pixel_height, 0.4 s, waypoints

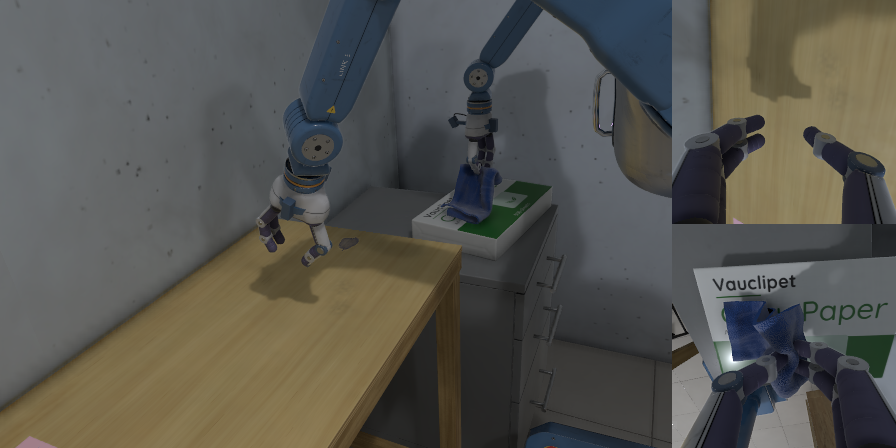R 312 499 1308, -1 100 -2, 63 2 78, 3, tips 0 -4 144, 12 16 145, -12 16 146. L -115 403 780, -27 90 33, 82 40 -42, 42, tips 0 30 146, 12 -29 146, -12 -29 146. Camera 664, -4 42 90, 99 11 0

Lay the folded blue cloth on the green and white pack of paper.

R488180109501500500497t500518490i500487495m500482493 L291248261500500500501t500501500i500500500m500499500
